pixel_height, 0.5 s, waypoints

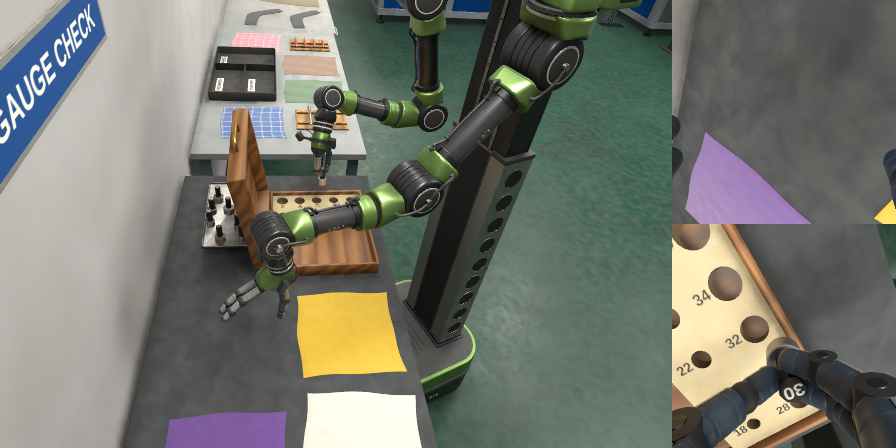R 17 879 1249, 6 99 9, 28 -10 95, 3, tips 0 -10 144, 12 5 146, -12 15 146. L -123 880 671, -43 88 -21, 78 48 39, 126, tips 0 75 145, 12 -74 147, -12 -74 147. Base. Camera 1015, 5 66 75, 100 -7 0

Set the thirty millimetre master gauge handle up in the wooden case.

R331182101501500499497t500513494i500496498m500484493 L254312135 B500500500
